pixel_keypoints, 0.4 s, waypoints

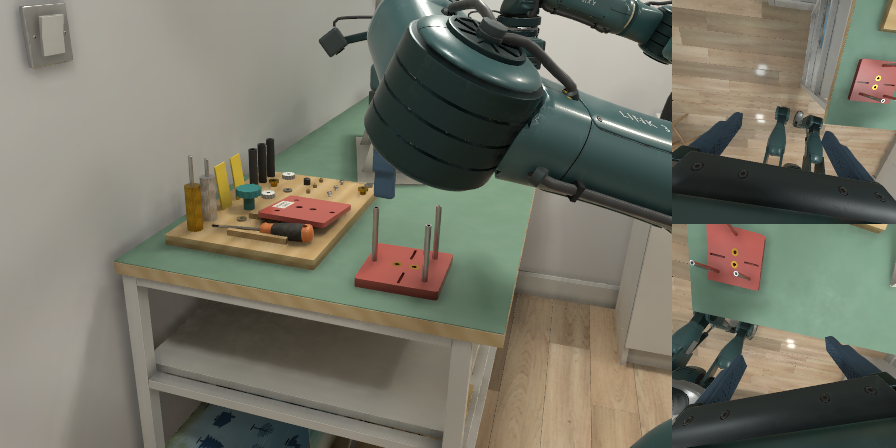R 301 -203 1125, -1 92 39, -12 -39 91, 110. L 77 -59 710, -1 92 39, 45 -34 82, 110. Base. Camera 1310, 1 -92 -39

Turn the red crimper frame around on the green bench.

R679218501685338501658313501 L575251501588395501546444501 B513449512
